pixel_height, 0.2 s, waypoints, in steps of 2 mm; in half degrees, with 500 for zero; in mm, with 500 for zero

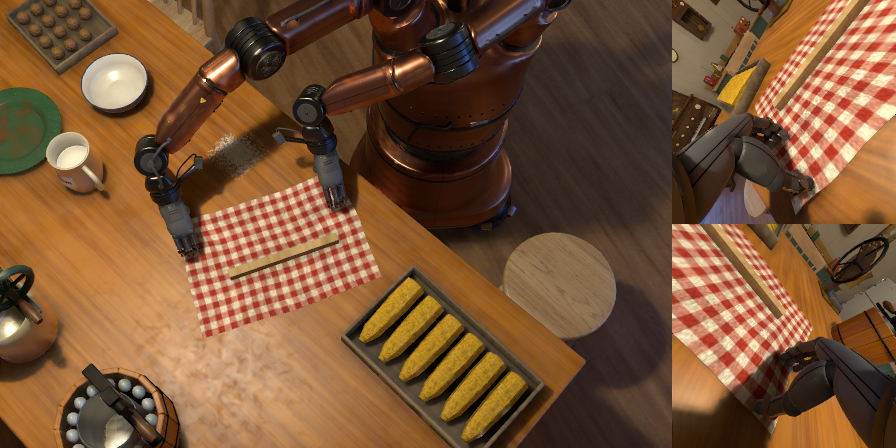R -342 1599 652, 1 100 0, 34 0 -94, 61, tips 13 2 104, 17 76 105, 3 76 105, -11 77 102. L -44 1596 756, 0 100 0, -34 0 94, 62, tips 13 -2 105, 18 -76 105, 3 -77 105, -10 -77 102. Camera 2418, -1 92 39, 100 1 0

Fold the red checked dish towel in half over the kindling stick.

R189234409500500500499t500500500i500500500m500500500r500500500 L325190409500500500499t500500500i500500500m500500500r500500500
